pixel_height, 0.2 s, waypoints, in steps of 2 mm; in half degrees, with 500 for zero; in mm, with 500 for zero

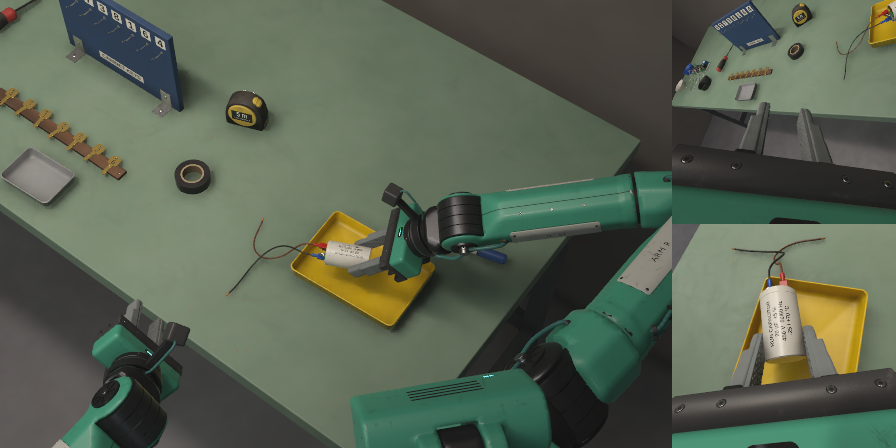R 52 1513 964, -70 70 14, 21 1 98, 39. L -243 1309 736, -5 46 89, 66 68 -32, 30. Camera 2427, 1 83 56, 100 -1 0

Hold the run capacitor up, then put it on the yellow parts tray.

R360257457500500500490 L144318559
